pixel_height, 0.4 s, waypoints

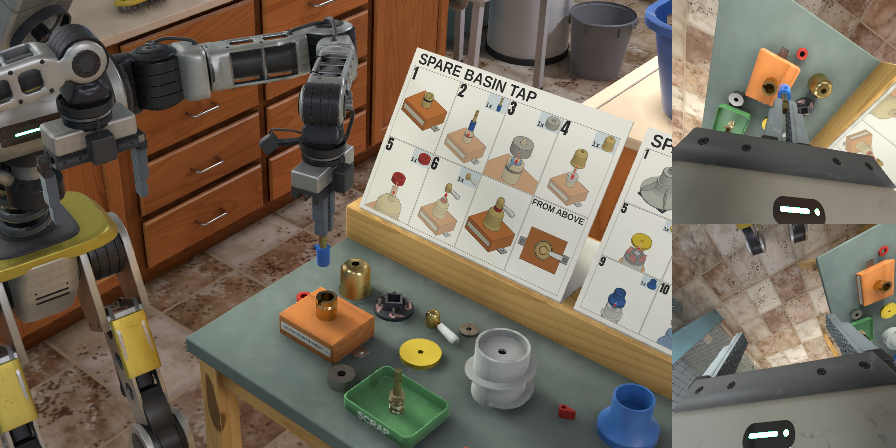R -314 711 1146, 0 100 0, 82 0 57, 110. L -20 863 1316, 0 100 0, 48 0 87, 7. Base. Camera 1052, 0 55 84, 100 0 0

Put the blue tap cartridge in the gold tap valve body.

R099199341 L325243173500401500493
